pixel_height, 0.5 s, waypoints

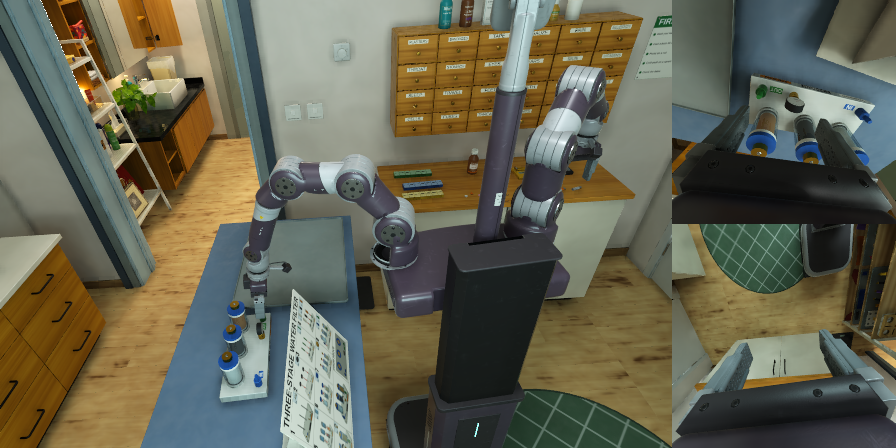R 722 686 1129, 0 100 0, -99 0 -11, 94. L -303 943 883, -13 99 -1, 15 0 -99, 92. Base. Camera 1111, -4 59 81, 100 6 0

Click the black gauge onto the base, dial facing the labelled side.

R570176425500500500500 L271270220498480507502 B500500500
